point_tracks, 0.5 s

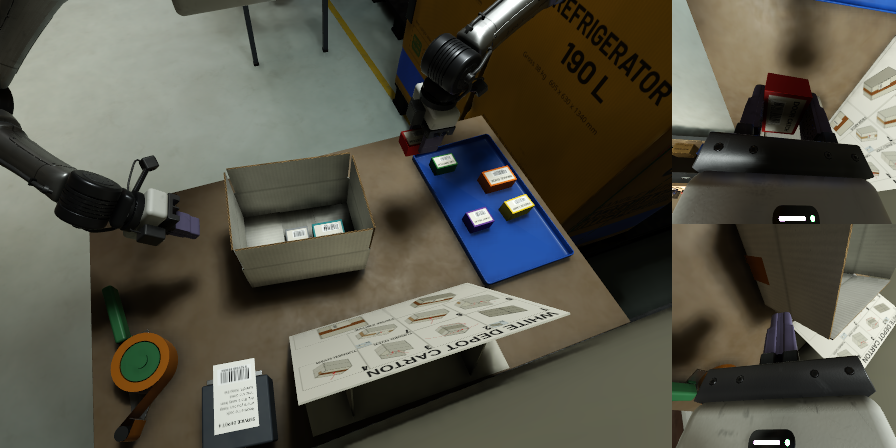R -274 7 704, 64 26 72, 74 -45 -50, 0. L 181 -179 765, -5 50 87, 27 84 -47, 43. Base. Camera 808, 2 -49 -87
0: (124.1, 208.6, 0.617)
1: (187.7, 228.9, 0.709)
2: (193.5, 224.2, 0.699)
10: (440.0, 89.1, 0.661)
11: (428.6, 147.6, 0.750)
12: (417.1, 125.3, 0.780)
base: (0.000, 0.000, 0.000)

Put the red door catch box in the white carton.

0: (123.7, 208.6, 0.616)
1: (187.4, 229.0, 0.708)
2: (193.2, 224.3, 0.698)
10: (379.9, 102.1, 0.613)
11: (373.7, 160.5, 0.705)
12: (366.2, 140.3, 0.729)
